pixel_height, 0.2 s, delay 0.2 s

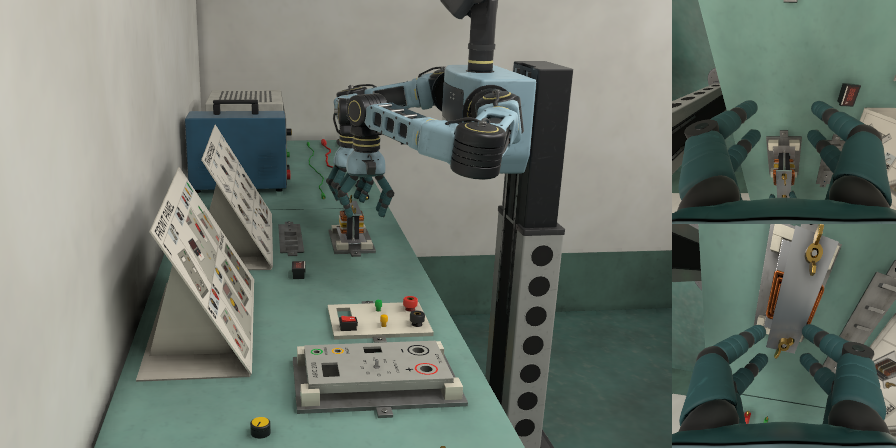R 41 524 1830, -1 100 0, -93 -1 -37, 37, tips 19 -26 131, 19 27 131, -19 26 131, -19 -27 131. L 68 474 1556, 0 100 0, -100 0 -9, 55, tips 19 36 131, 19 -35 131, -19 -35 131, -19 36 131. Base. Camera 635, 0 31 95, 100 -1 0

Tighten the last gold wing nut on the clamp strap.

R349195112501388499499t500499500i500500500m500500500r500501500 L364208161500500500501t500500500i500500500m500500500r500501500 B500500500
